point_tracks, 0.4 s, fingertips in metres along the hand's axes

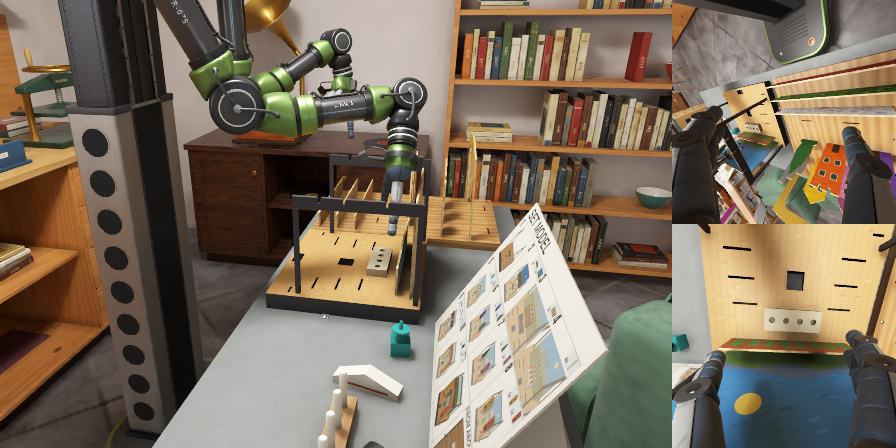R 117 -23 1066, -11 89 44, 5 -43 90, 126, tips 0 -75 146, 12 74 146, -12 74 147. L 9 -294 1471, -12 97 -20, 51 23 83, 126, tips 0 75 146, 12 -74 147, -12 -75 147. Base. Camera 529, 0 -93 -38
0: (399.0, 158.6, 1.014)
1: (391.4, 227.3, 1.000)
2: (388.3, 198.9, 1.132)
3 thumb: (0.000, -0.075, 0.146)
4 index: (0.012, 0.074, 0.146)
5 middle: (-0.012, 0.074, 0.147)
10: (342.7, 85.4, 1.495)
11: (350.1, 132.4, 1.531)
12: (324.9, 112.6, 1.410)
13 thumb: (0.000, 0.075, 0.146)
14 index: (0.012, -0.074, 0.147)
15 middle: (-0.012, -0.075, 0.147)
base: (0.000, 0.000, 0.000)

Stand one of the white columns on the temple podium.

0: (397.8, 113.2, 0.929)
1: (402.4, 188.4, 0.920)
2: (374.4, 160.7, 1.044)
4 index: (0.012, 0.074, 0.147)
10: (342.7, 85.3, 1.494)
11: (350.0, 132.3, 1.531)
12: (324.8, 112.6, 1.410)
15 middle: (-0.012, -0.074, 0.147)
